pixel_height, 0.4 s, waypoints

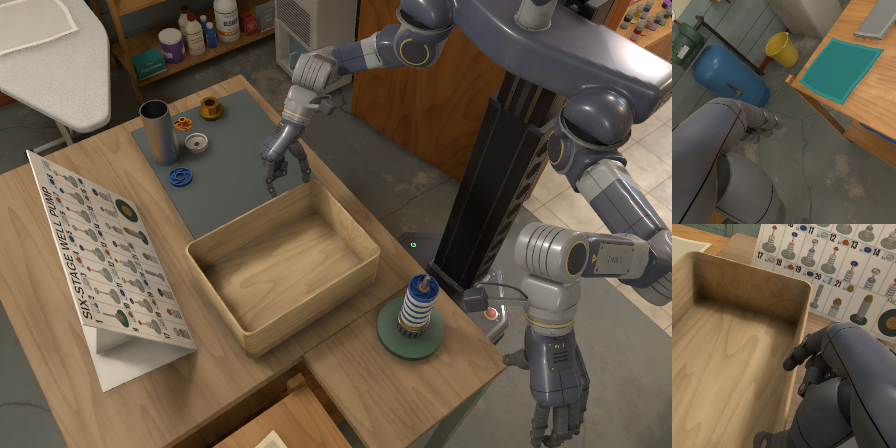R -56 966 792, 22 90 -37, -85 0 -52, 43, tips 15 7 125, 15 86 125, 6 43 74, -10 40 66, -21 39 60. L 304 796 274, 0 100 1, -21 0 98, 96, tips 15 12 123, 21 -106 124, 4 -106 125, -13 -107 122, -28 -104 102. Base. Camera 1126, 4 81 58, 100 -5 0

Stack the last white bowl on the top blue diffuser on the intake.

R247156129501530500499t500500500i500499500m500500500r500500500l501500500 L523397331
